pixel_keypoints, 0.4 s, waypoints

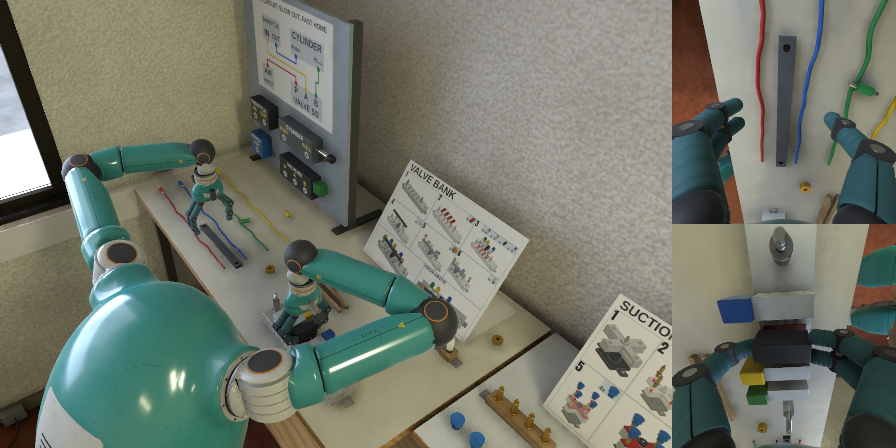R -74 254 1283, -1 79 61, -81 35 -47, 51, tips 0 -36 136, 12 31 131, -12 31 131. L -364 -5 1612, -2 80 61, 81 -34 48, 90, tips 0 54 146, 12 -53 147, -12 -53 147. Base. Camera 1048, 1 -79 -61

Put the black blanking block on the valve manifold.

R464611497476655497457671503t500511497i500494498m500493498 L371445500389488497363504504t500488496i500511496m500512496 B500500500
